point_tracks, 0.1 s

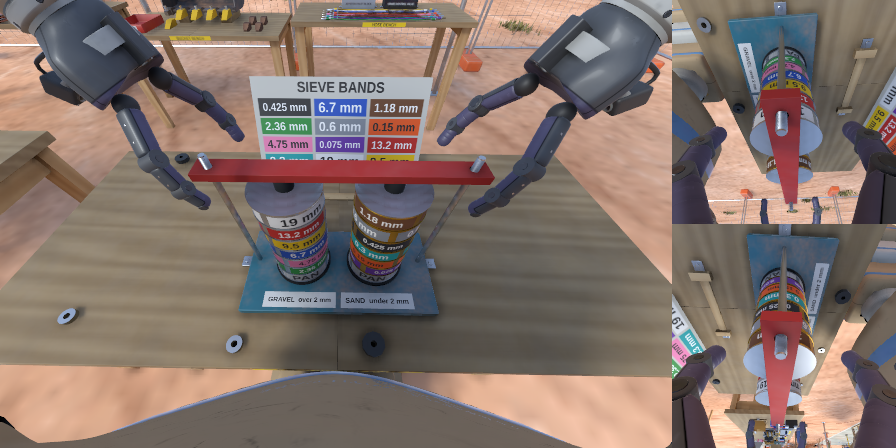R 156 -72 275, -44 54 72, -1 80 -60, 111, tips 0 -64 146, 0 63 147. L -147 -80 280, 43 55 71, 4 -80 60, 111, tips 0 64 147, 0 -63 147. Base. Camera 453, 0 -60 -80
0: (582.7, 62.0, 0.189)
1: (446.4, 134.8, 0.315)
2: (482.2, 204.5, 0.236)
3: (0.000, -0.064, 0.146)
4: (0.000, 0.063, 0.147)
10: (105.8, 54.4, 0.194)
11: (233.5, 130.3, 0.319)
12: (195.5, 197.7, 0.240)
13: (0.000, 0.064, 0.147)
14: (0.000, -0.063, 0.147)
base: (0.000, 0.000, 0.000)

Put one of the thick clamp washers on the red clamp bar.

0: (611.8, 23.7, 0.169)
1: (455.5, 120.7, 0.290)
2: (492.7, 182.8, 0.220)
3: (0.000, -0.057, 0.146)
4: (0.000, 0.054, 0.147)
10: (94.7, 37.0, 0.193)
11: (223.6, 127.3, 0.313)
12: (174.8, 184.8, 0.245)
13: (0.000, 0.058, 0.146)
14: (0.000, -0.053, 0.147)
